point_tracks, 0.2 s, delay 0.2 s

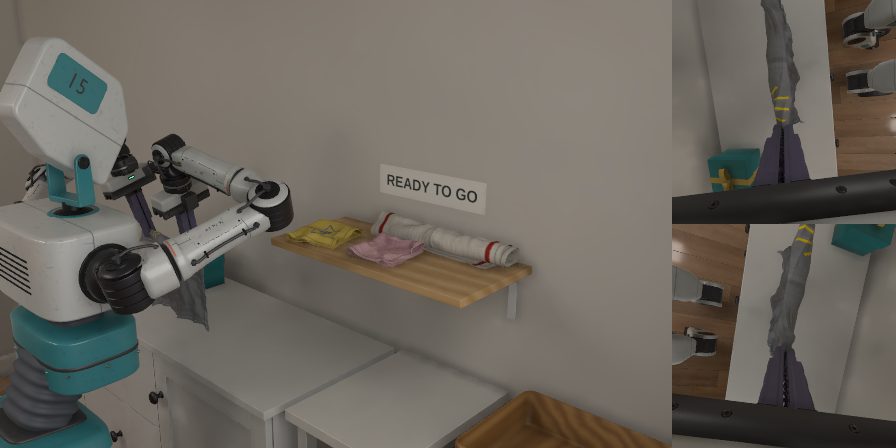R -343 56 1678, 9 84 54, 66 -45 60, 3. L -483 18 1815, 29 89 35, -66 45 -60, 3. Base. Camera 839, -1 -96 -29
0: (181.3, 203.5, 1.614)
1: (187.8, 248.5, 1.672)
2: (195.3, 244.0, 1.685)
10: (130.5, 187.7, 1.773)
11: (144.9, 231.9, 1.808)
12: (152.1, 227.9, 1.821)
base: (0.000, 0.000, 0.000)

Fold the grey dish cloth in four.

0: (182.7, 206.0, 1.618)
1: (188.8, 251.0, 1.675)
2: (196.8, 246.1, 1.690)
10: (131.7, 189.9, 1.776)
11: (145.7, 234.2, 1.810)
12: (153.6, 229.8, 1.825)
